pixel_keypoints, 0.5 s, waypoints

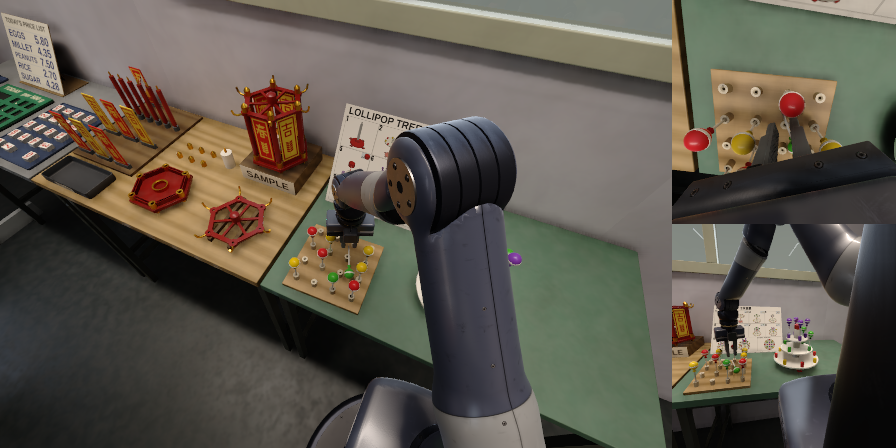R 34 49 815, 1 54 84, 100 0 -1, 19. Base. Camera 757, 0 -61 -80

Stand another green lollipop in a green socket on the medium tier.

R513501543505535538519535538 B500500500
